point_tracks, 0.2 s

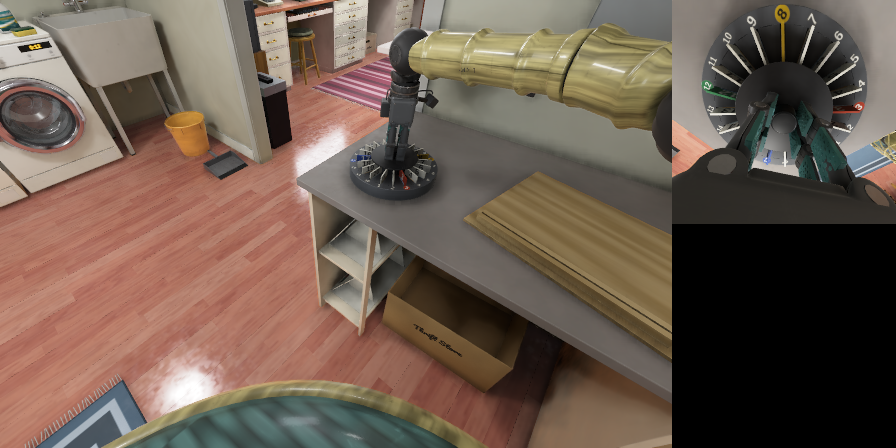R 157 -197 772, 1 70 71, -14 71 -69, 28. Camera 1246, -1 -71 -71
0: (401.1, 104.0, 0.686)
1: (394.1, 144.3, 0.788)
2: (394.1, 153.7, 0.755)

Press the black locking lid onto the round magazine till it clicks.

0: (401.3, 103.9, 0.687)
1: (394.3, 147.0, 0.779)
2: (394.3, 151.0, 0.765)
